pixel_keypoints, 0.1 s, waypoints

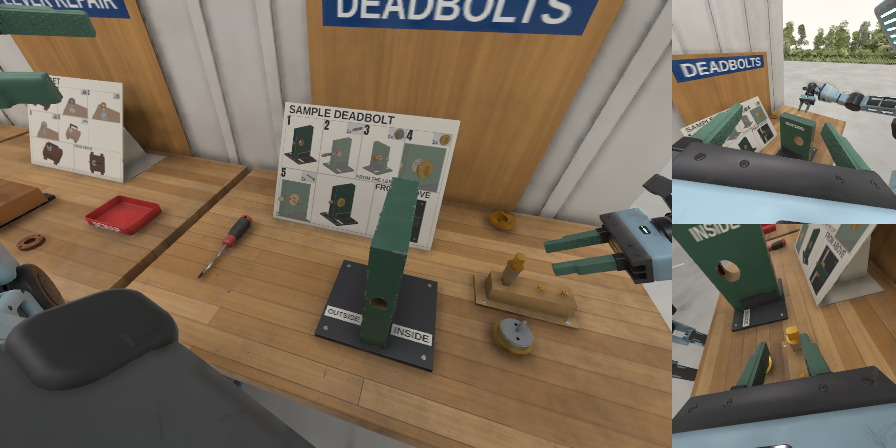R 372 55 469, -80 27 54, 30 -60 74, 44. L -240 -149 242, 96 -12 25, 25 79 -55, 110. Base. Camera 493, 0 -76 -65

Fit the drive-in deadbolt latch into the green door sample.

R807525528716572531706533526 L093235499 B500500500
